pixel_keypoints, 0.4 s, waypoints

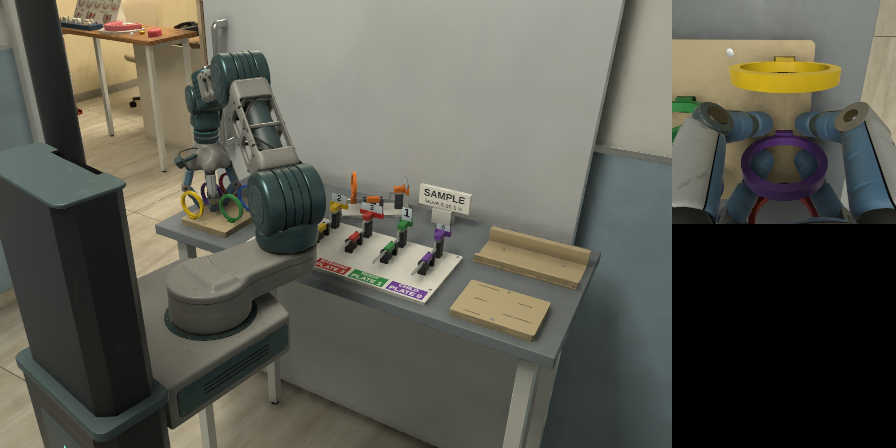R -311 -59 1537, -1 89 46, -25 -44 86, 36, tips 0 -28 158, 27 0 157, 0 28 158, -27 0 158. Base. Camera 682, 1 -89 -45

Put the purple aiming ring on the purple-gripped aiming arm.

R372397500377470503376458497t500505500i495500500m500495500r505500500 B500500500
